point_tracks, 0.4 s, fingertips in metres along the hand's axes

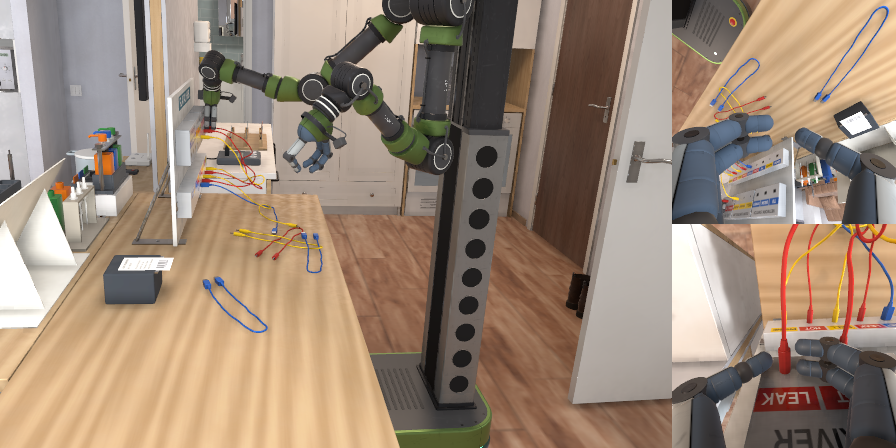R -440 -331 2145, -10 95 30, 17 32 -93, 22, tips 0 -20 130, 12 19 131, -12 19 130. L -78 -124 1429, -29 81 51, -67 20 -71, 21, tips 0 19 130, 12 -19 131, -12 -19 131. Base. Camera 1429, 5 -95 -31
0: (210.6, 93.7, 2.108)
1: (209.3, 127.4, 2.164)
2: (209.1, 129.4, 2.125)
3 thumb: (0.000, -0.020, 0.130)
4 index: (0.012, 0.019, 0.131)
5 middle: (-0.012, 0.019, 0.130)
10: (315.8, 124.0, 1.368)
11: (295.1, 171.1, 1.415)
12: (307.7, 168.7, 1.444)
13 thumb: (0.000, 0.019, 0.130)
14 index: (0.012, -0.019, 0.131)
15 middle: (-0.012, -0.019, 0.131)
base: (0.000, 0.000, 0.000)

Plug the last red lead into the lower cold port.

0: (227.5, 84.1, 2.091)
1: (225.5, 118.3, 2.146)
2: (225.8, 120.2, 2.108)
3 thumb: (0.000, -0.021, 0.130)
4 index: (0.012, 0.019, 0.130)
10: (315.7, 124.1, 1.368)
11: (295.1, 171.2, 1.415)
12: (307.6, 168.7, 1.444)
15 middle: (-0.012, -0.018, 0.130)
